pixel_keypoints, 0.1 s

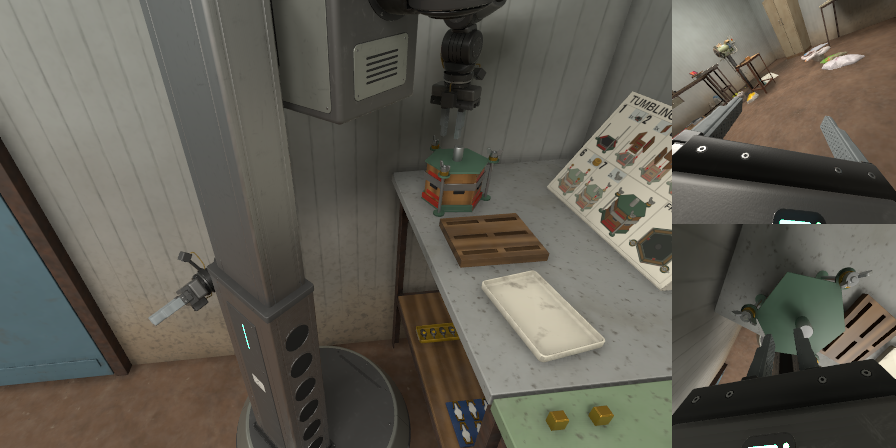R 301 -240 997, 5 82 57, 76 34 -55, 28. L -424 223 897, -68 55 -49, -46 20 87, 110. Base. Camera 1422, -5 -82 -57

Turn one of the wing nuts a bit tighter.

R610292536597359531613362537 L364591500 B500500500
